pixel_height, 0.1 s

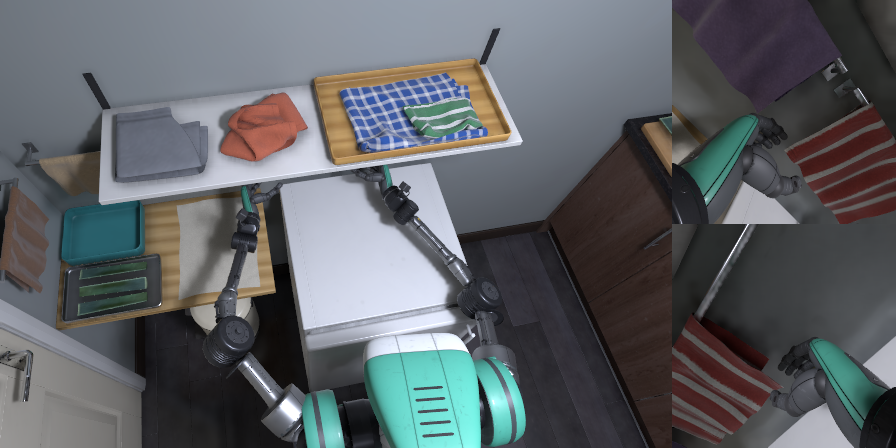R 114 1211 862, -94 0 34, 34 0 94, 32, tips 15 23 124, 21 70 126, 4 71 126, -13 71 122, -28 73 109. L -153 1199 791, 69 2 72, 72 -3 -69, 60, tips 15 -10 124, 21 -84 125, 4 -84 125, -12 -85 121, -28 -87 109. Base. Camera 1360, 4 88 47, 100 -4 0

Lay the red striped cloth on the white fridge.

R355162149500501500501t500500501i500500500m500499499r500500500l500500500 L270176161499496500499t500500500i500500500m500500500r500501500l500500500 B500500500
